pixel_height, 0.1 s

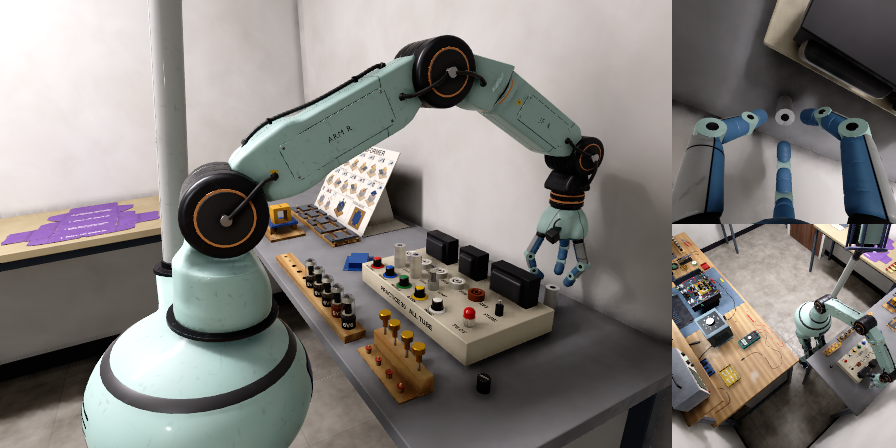R 441 404 763, 0 100 0, -36 0 93, 44, tips 0 -30 146, 26 15 146, -26 15 146. Base. Camera 493, -2 33 94, 100 5 0

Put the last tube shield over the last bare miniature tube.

R554276083500501499501t500500500i500500500m500501500 B500500500
